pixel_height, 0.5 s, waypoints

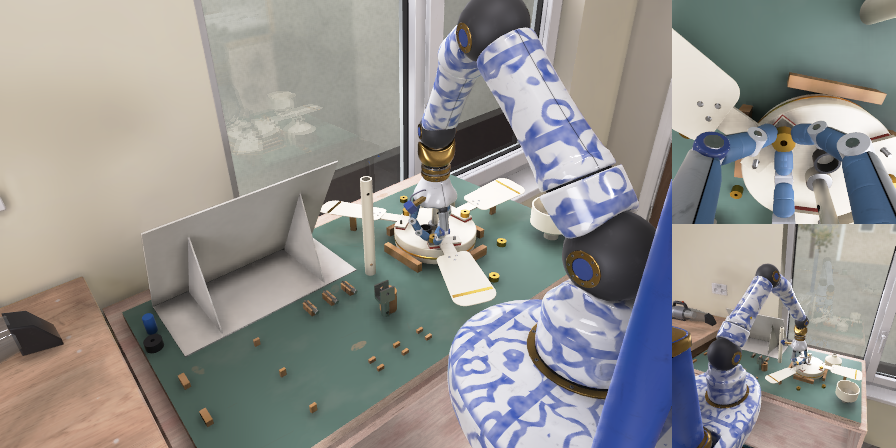R 173 631 960, 0 100 0, -29 0 96, 15, tips 0 -15 146, 14 8 145, -14 8 146. Base. Camera 733, -4 52 85, 100 8 0

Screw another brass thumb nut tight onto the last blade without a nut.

R433234103500627500485t500513493i485491491m517489489 B500500500
